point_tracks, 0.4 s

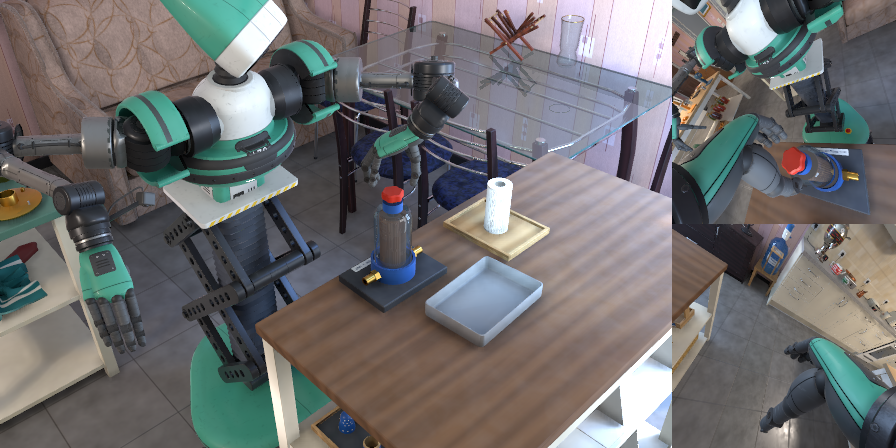R -350 163 1131, 6 82 57, 45 49 -75, 96, tips 15 -12 123, 21 106 124, 4 106 125, -13 107 122, -28 104 102. L 120 -94 1372, 6 82 57, 96 12 -26, 64, tips 15 -7 125, 21 -85 125, 4 -87 125, -12 -86 122, -27 -84 111. Base. Camera 968, -5 -82 -57
0: (111.3, 263.4, 1.062)
1: (121.9, 299.2, 1.174)
2: (136.6, 340.0, 1.088)
3: (0.015, -0.012, 0.123)
4: (0.021, 0.106, 0.124)
5: (0.004, 0.106, 0.125)
6: (-0.013, 0.107, 0.122)
7: (-0.028, 0.104, 0.102)
10: (392.7, 124.7, 1.304)
11: (413.3, 179.4, 1.361)
12: (373.1, 175.3, 1.384)
13: (0.015, -0.007, 0.125)
14: (0.021, -0.085, 0.125)
15: (0.004, -0.087, 0.125)
16: (-0.012, -0.086, 0.122)
17: (-0.027, -0.084, 0.111)
base: (0.000, 0.000, 0.000)

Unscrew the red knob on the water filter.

0: (111.3, 263.3, 1.063)
1: (121.9, 299.1, 1.174)
2: (136.6, 339.9, 1.087)
10: (393.0, 138.3, 1.320)
11: (406.0, 191.0, 1.381)
12: (380.7, 188.3, 1.395)
13: (0.015, -0.023, 0.125)
14: (0.021, -0.072, 0.125)
15: (0.004, -0.068, 0.125)
16: (-0.012, -0.072, 0.122)
17: (-0.027, -0.075, 0.109)
base: (0.000, 0.000, 0.001)
